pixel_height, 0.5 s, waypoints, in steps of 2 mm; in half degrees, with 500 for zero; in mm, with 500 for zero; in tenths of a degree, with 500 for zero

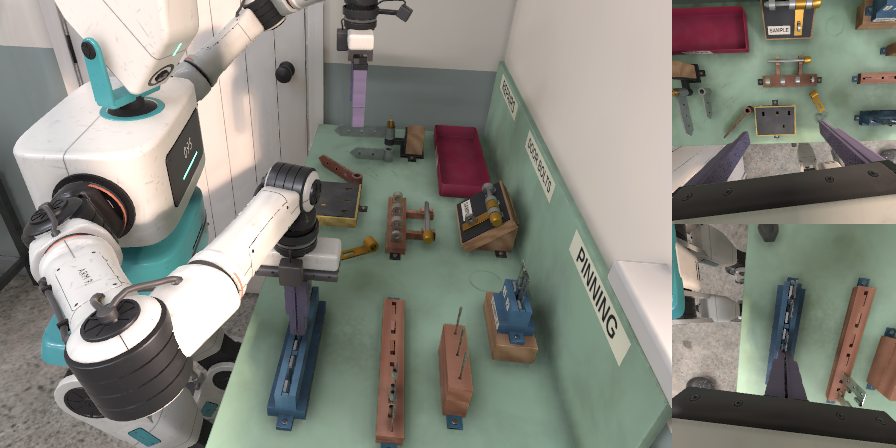R -52 600 556, 0 100 -1, 99 0 -12, 1. L 50 411 1001, 0 100 0, 0 0 -100, 128. Base. Camera 1545, 1 58 81, 100 -2 0

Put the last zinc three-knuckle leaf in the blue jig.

R297319477501500501522 L356107567 B500500500
